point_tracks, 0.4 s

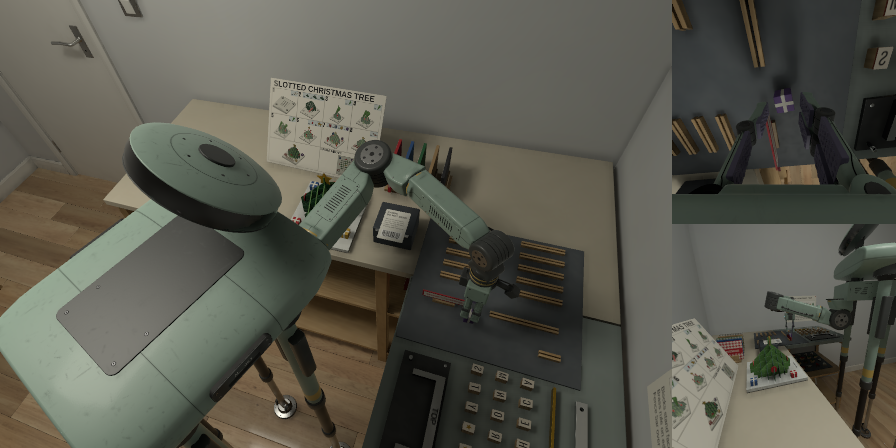R 350 211 1112, 9 63 77, -45 72 -53, 38. Base. Camera 1097, -9 -63 -77
0: (480.1, 280.8, 1.020)
1: (475.3, 296.3, 1.128)
2: (468.8, 315.0, 1.097)
base: (0.000, 0.000, 0.000)

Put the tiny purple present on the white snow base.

0: (480.2, 280.5, 1.019)
1: (476.6, 296.6, 1.126)
2: (467.5, 314.2, 1.098)
